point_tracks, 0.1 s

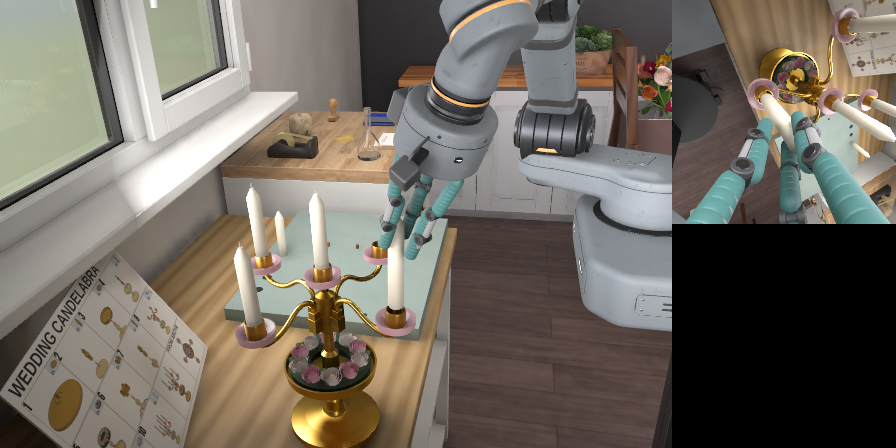R 83 19 775, -20 71 68, -97 -3 -25, 25. Camera 746, -7 -90 -43
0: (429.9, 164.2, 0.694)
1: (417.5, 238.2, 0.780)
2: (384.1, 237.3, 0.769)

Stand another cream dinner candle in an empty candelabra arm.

0: (429.3, 168.1, 0.696)
1: (414.2, 241.4, 0.782)
2: (386.7, 240.7, 0.773)
